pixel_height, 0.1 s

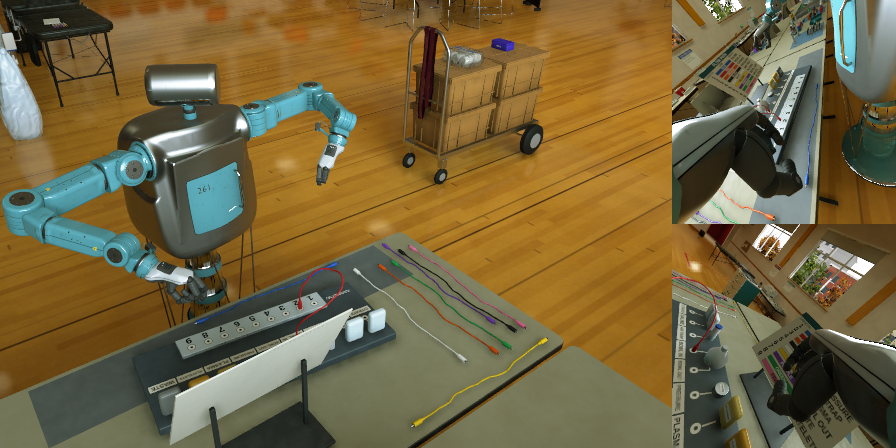R -351 951 1141, 36 93 -10, 89 -37 -26, 9, tips 17 30 106, 18 64 108, 7 44 74. L -45 939 1769, -15 99 8, 27 -4 96, 15, tips 17 -26 106, 17 -68 107, 6 -43 74. Base. Camera 1244, 0 53 85, 100 0 0

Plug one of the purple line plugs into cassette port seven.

R194303292500500500501t500499500i500500500m500500500 L321181304500500500499t500500500i500500500m500500500 B498510491
